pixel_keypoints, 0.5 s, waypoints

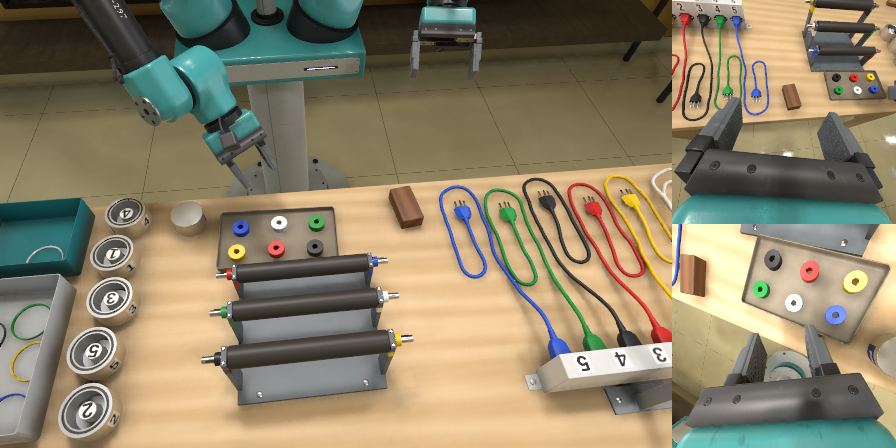R -148 -98 793, 44 75 49, -80 57 -16, 49. L 197 -284 777, -7 100 -6, -100 -6 8, 94. Camera 714, 2 -56 -83

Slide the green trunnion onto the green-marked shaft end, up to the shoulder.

R475392519496479518461483525 L609173500
